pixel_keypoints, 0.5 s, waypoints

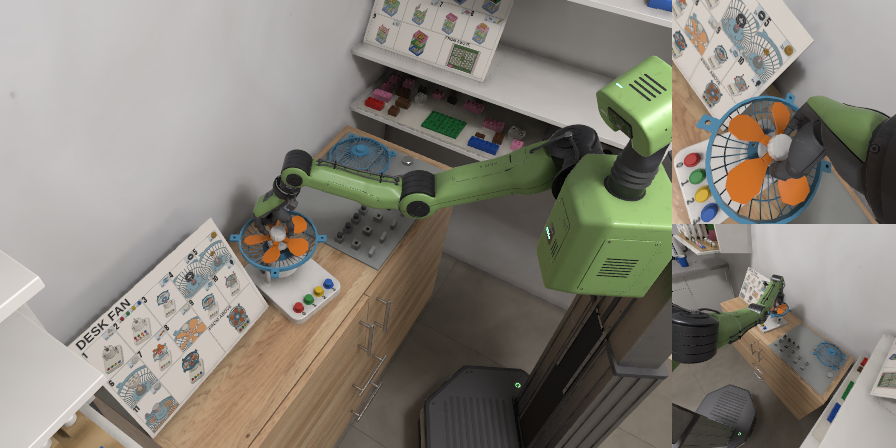R -149 20 1402, 22 68 70, -96 2 28, 34, tips 15 13 124, 14 80 125, 7 44 74, -10 40 66. Base. Camera 2041, 1 -67 -74

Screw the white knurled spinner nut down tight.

R426463496449513498432513496t500499500i502500501m500500500r500500500 B500500500
